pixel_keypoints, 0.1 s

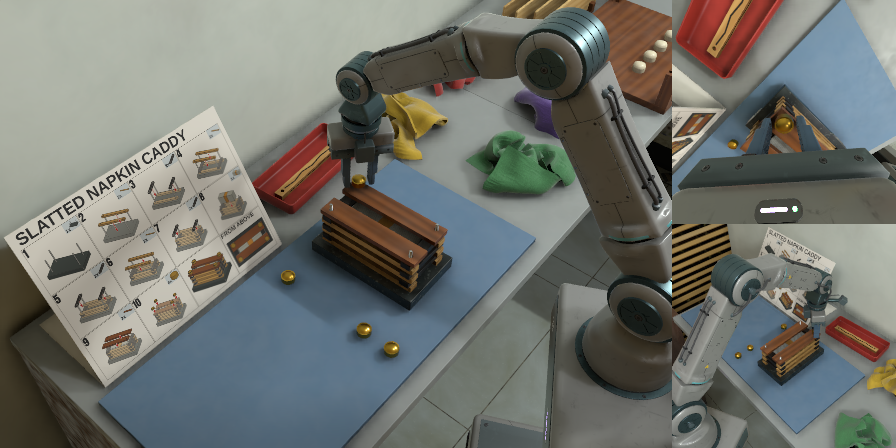R 42 -85 1380, -1 68 73, 98 -13 13, 35. Base. Camera 1091, 0 -68 -73

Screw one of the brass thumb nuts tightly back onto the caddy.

R524355500510440494533420506 B500500500
